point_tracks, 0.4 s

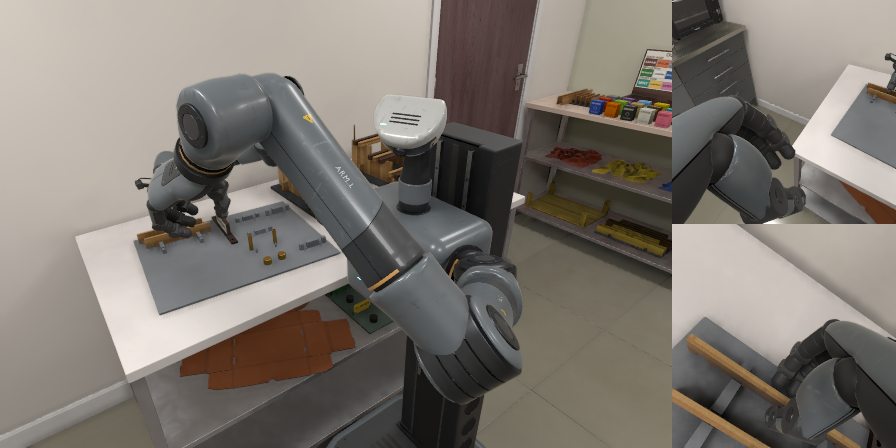R -546 5 1443, 14 97 20, -48 -11 87, 19, tips 16 29 124, 25 65 125, 6 64 124, -14 64 121. L -188 -18 626, 15 50 85, 99 -7 -13, 29, tips 17 -24 123, 26 -70 125, 6 -70 124, -15 -70 121. Base. Camera 728, -3 -88 -48
0: (161.1, 188.6, 1.420)
1: (169.9, 225.3, 1.426)
2: (168.2, 224.0, 1.460)
3: (0.016, 0.029, 0.124)
4: (0.025, 0.065, 0.125)
5: (0.006, 0.064, 0.124)
6: (-0.014, 0.064, 0.121)
10: (162.5, 158.3, 0.524)
11: (220.1, 209.2, 0.623)
12: (187.3, 211.9, 0.630)
13: (0.017, -0.024, 0.123)
14: (0.026, -0.070, 0.125)
15: (0.006, -0.070, 0.124)
16: (-0.015, -0.070, 0.121)
base: (0.000, 0.000, 0.000)

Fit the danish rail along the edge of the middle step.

0: (161.1, 188.7, 1.420)
1: (169.6, 225.1, 1.433)
2: (168.4, 224.3, 1.454)
3: (0.016, 0.037, 0.124)
4: (0.024, 0.055, 0.124)
5: (0.006, 0.058, 0.124)
6: (-0.014, 0.058, 0.121)
10: (162.6, 158.3, 0.524)
11: (220.0, 209.2, 0.623)
12: (187.4, 211.9, 0.630)
14: (0.025, -0.069, 0.125)
16: (-0.014, -0.071, 0.121)
